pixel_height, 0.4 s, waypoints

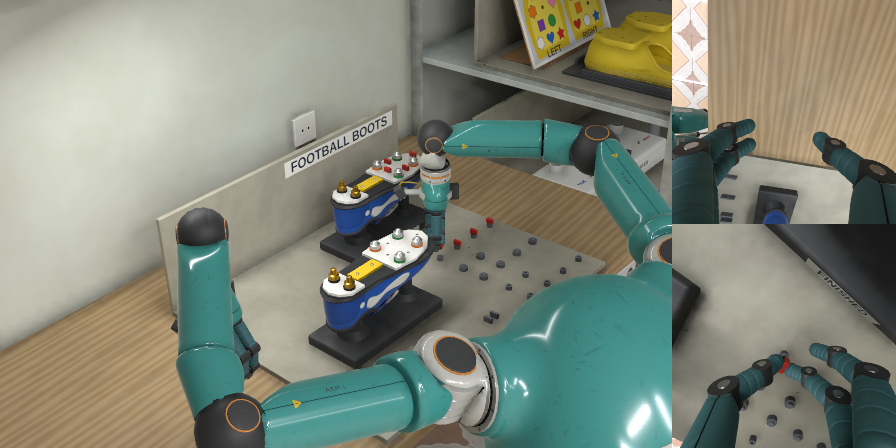R 152 1021 1664, 0 100 0, 5 0 100, 14, tips 0 -9 145, 12 36 147, -12 8 146. L -219 899 1138, 1 100 1, -82 0 58, 62, tips 0 40 145, 12 -39 146, -12 -39 147. Base. Camera 1076, -3 50 86, 100 5 0

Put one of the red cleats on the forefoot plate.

R424213147500508500486t500503499i500500500m500494498 L222364177500500500501t500500500i500500500m500500500 B500500500
